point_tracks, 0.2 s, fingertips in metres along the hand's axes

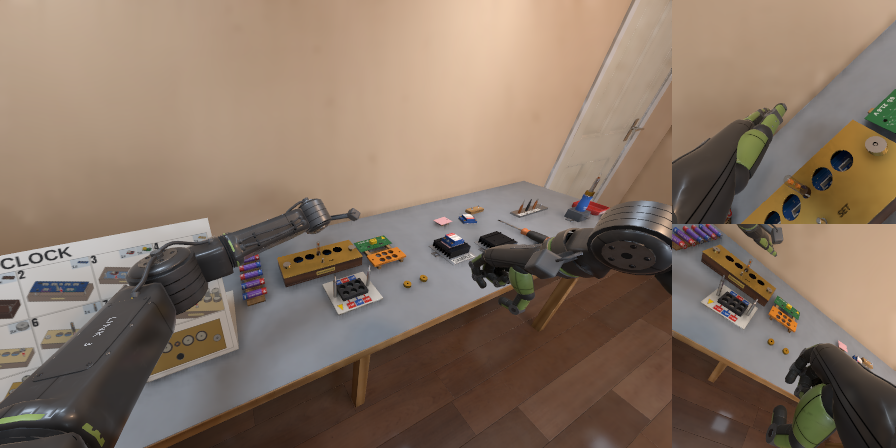R 289 135 451, 1 86 51, -31 -48 82, 17, tips 17 24 106, 17 70 108, 6 44 74, -10 41 66, -22 39 60. L -59 54 765, -2 74 67, 19 66 -72, 31, tips 58 -103 75, 27 -144 97, 4 -154 102, -17 -145 97, -40 -123 85. Base. Camera 1327, 0 -85 -52
0: (514.0, 242.7, 0.390)
1: (499.1, 303.1, 0.436)
2: (482.3, 288.5, 0.466)
3 thumb: (0.017, 0.024, 0.106)
4 index: (0.017, 0.070, 0.108)
5 middle: (0.006, 0.044, 0.074)
6 ring: (-0.010, 0.041, 0.066)
7 little: (-0.022, 0.039, 0.060)
10: (314.8, 210.8, 0.684)
11: (317.3, 246.1, 0.747)
12: (315.1, 234.6, 0.783)
13 thumb: (0.058, -0.103, 0.075)
14 index: (0.027, -0.144, 0.097)
15 middle: (0.004, -0.154, 0.102)
16 ring: (-0.017, -0.145, 0.097)
17 little: (-0.040, -0.123, 0.085)
base: (0.000, 0.000, 0.000)

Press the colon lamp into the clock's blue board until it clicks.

0: (514.1, 242.5, 0.390)
1: (499.3, 303.0, 0.435)
2: (482.3, 288.4, 0.466)
3 thumb: (0.017, 0.024, 0.107)
5 middle: (0.006, 0.044, 0.073)
7 little: (-0.021, 0.039, 0.060)
10: (317.7, 219.4, 0.690)
11: (318.6, 249.9, 0.767)
12: (316.2, 237.4, 0.798)
13 thumb: (0.055, -0.104, 0.074)
14 index: (0.027, -0.143, 0.097)
15 middle: (0.004, -0.153, 0.102)
16 ring: (-0.017, -0.145, 0.098)
